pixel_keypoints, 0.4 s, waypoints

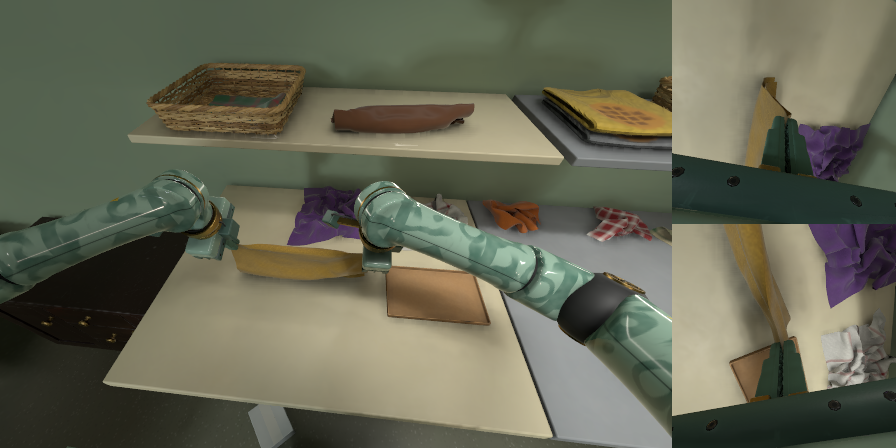R 76 64 562, 3 38 93, 9 -92 37, 2. L -229 43 582, 4 37 93, 9 -93 37, 2. Base. Head 6 46. Camera 1409, 0 -70 -72

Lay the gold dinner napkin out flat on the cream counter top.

R535643486529653491531632493 L362620490393613496390634494 B500500500
